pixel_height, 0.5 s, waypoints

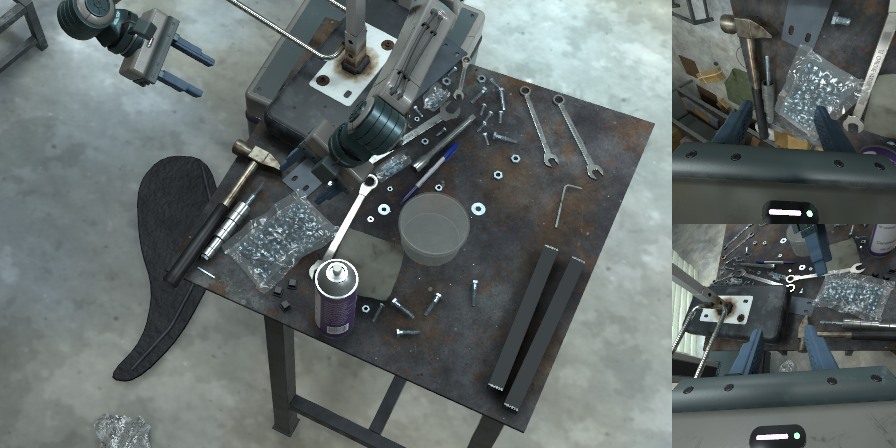R -189 1440 1005, 77 63 -11, -31 23 -92, 45. L -19 1549 874, -52 85 2, 72 46 -52, 70. Camera 1671, 2 89 46, 100 -2 0

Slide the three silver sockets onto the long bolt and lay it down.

done
